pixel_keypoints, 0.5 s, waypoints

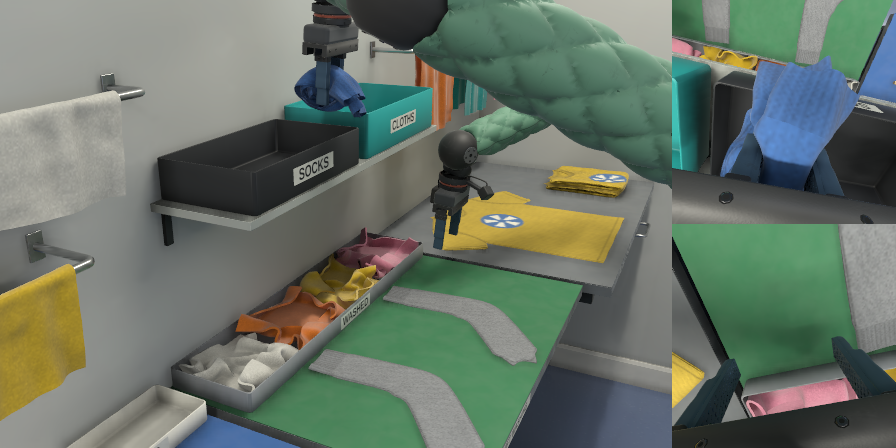R 255 29 1605, -7 92 38, -48 31 -82, 90. L -12 -220 1191, -5 92 38, -48 31 -82, 31. Base. Camera 684, -1 -94 -34

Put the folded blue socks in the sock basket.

R616445500616506500600529500 L455218530446324532460319527 B500500500
